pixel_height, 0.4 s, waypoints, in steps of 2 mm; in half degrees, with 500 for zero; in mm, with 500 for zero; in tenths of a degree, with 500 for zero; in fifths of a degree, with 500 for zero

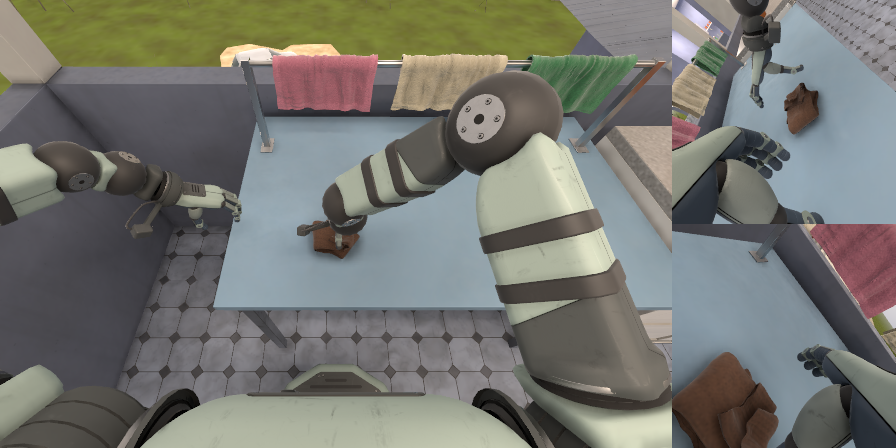R 7 586 375, 0 100 -1, 0 1 100, 81, tips 13 -31 89, 18 110 90, 3 111 91, -10 111 88. L -252 514 335, 0 100 0, -93 0 -35, 56, tips 12 -5 104, 18 -74 105, 3 -73 105, -11 -74 102. Base. Head 0 57. Camera 1477, 0 84 54, 100 0 0

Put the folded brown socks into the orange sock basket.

R330233420500501500500t499500500i500500500m500500500r500500500 L219220481500500500501t500500500i500500500m500500500r500500500 B500500500
